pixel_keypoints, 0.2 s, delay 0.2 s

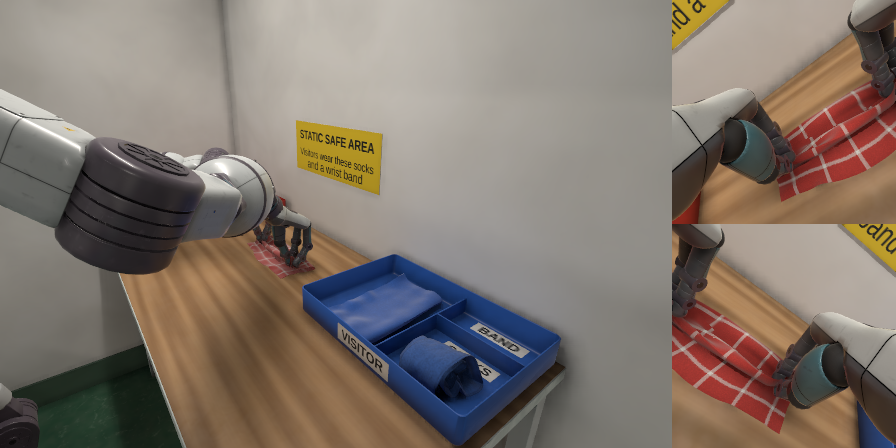R -118 92 991, -1 93 36, 76 -22 61, 0, tips 22 48 153, 32 64 155, 5 58 153. L -226 33 1131, -1 94 35, -85 17 -49, 0, tips 20 -50 153, 30 -59 154, 5 -62 154. Base. Camera 477, 1 -93 -36

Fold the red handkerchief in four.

R455485500t503532485i496477489m502492495 L425457501t505469486i498520490m502510494 B500500500
